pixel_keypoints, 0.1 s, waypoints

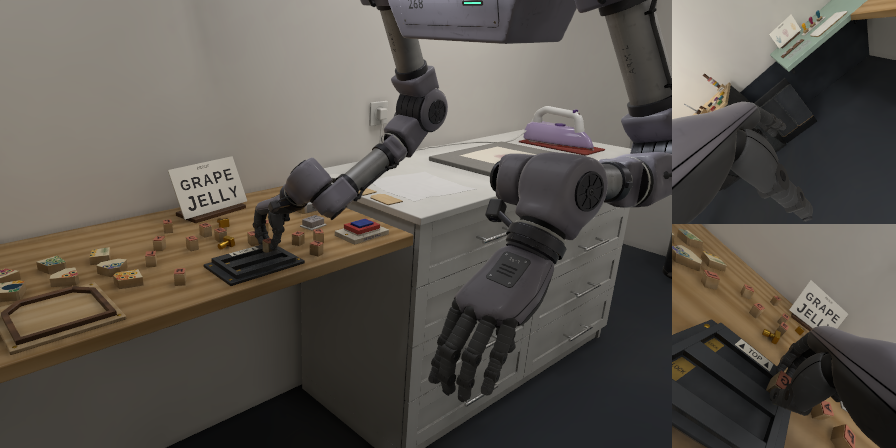R -158 41 1339, -10 89 45, -67 -40 62, 21, tips 16 29 124, 22 65 126, 5 65 125, -12 43 56, -28 40 51. L 164 158 666, -1 94 35, 79 -20 58, 96, tips 15 12 123, 26 -105 124, 5 -106 125, -16 -106 122, -40 -102 103. Base. Camera 544, 1 -94 -35

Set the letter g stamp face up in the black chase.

R435456500435529504429522497t501513497i500493498m500494498r500500500l500499500 L650561501t500500500 B500500500
